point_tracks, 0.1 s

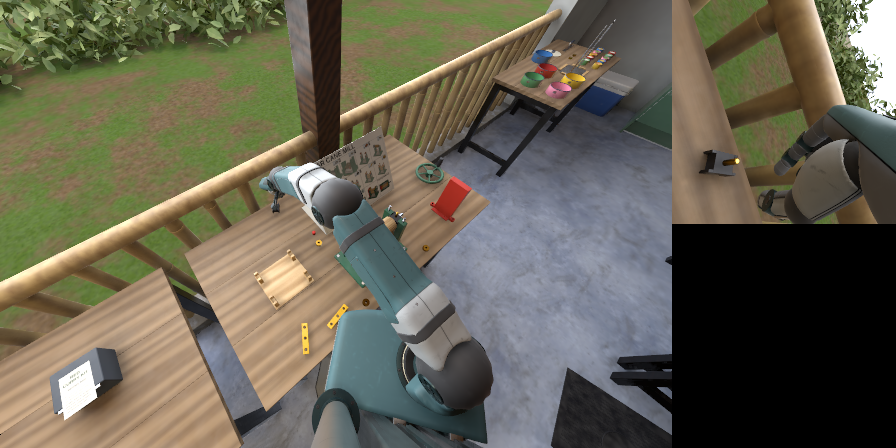R -246 -126 964, 17 25 95, -87 -41 26, 10, tips 16 29 124, 16 64 125, 6 43 74. Base. Head 12 57. Camera 1628, 0 -54 -84
0: (262.3, 180.5, 0.850)
1: (278.8, 194.1, 0.960)
2: (273.0, 191.3, 0.968)
3: (0.016, 0.029, 0.124)
4: (0.016, 0.064, 0.125)
5: (0.006, 0.043, 0.074)
base: (0.000, 0.000, 0.000)
head: (0.218, 0.999)

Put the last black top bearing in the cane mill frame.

0: (262.0, 181.1, 0.853)
1: (278.4, 194.6, 0.964)
2: (272.5, 191.9, 0.972)
3: (0.016, 0.028, 0.124)
4: (0.016, 0.065, 0.125)
head: (0.219, 0.999)
